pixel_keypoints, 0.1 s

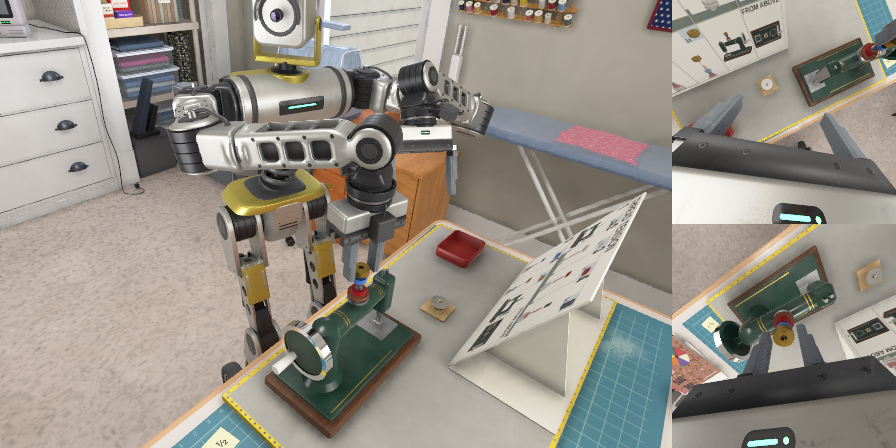R 40 68 668, -6 84 55, 84 -26 48, 36. L 166 -65 823, 6 99 8, -97 7 -22, 110. Base. Camera 1519, 6 -84 -55

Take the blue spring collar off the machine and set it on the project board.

R532465501505564517543564485 L582354500 B500500500
